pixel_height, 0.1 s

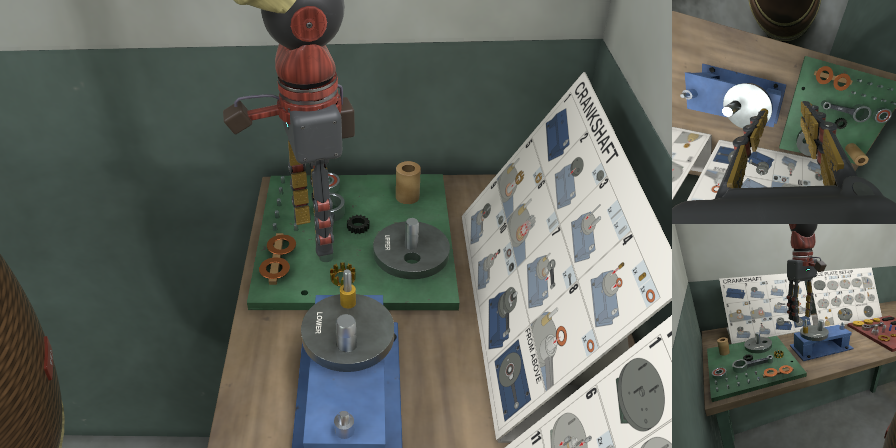R -46 555 665, 0 100 0, -24 0 97, 55. Camera 743, -3 64 77, 100 4 0

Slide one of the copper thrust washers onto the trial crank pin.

R300227157500467500503
